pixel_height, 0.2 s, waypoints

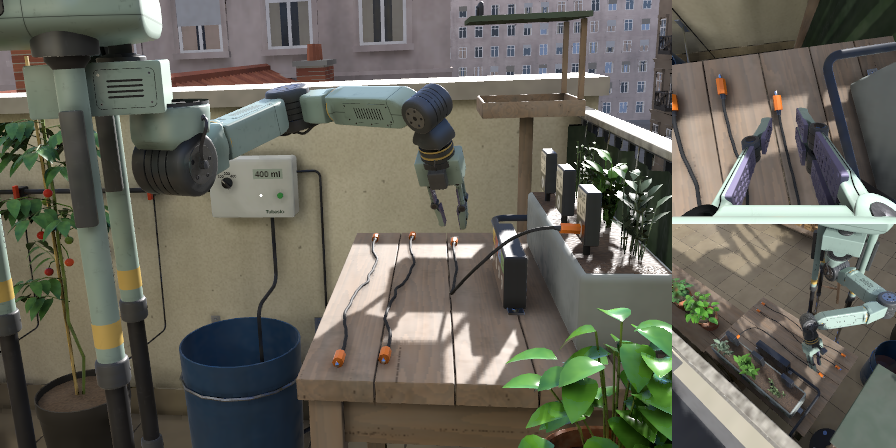R 217 328 1300, 24 90 36, 93 -11 -35, 30. Base. Camera 401, -1 25 97, 100 4 0

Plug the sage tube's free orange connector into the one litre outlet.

R452217069495498504500 B500500500
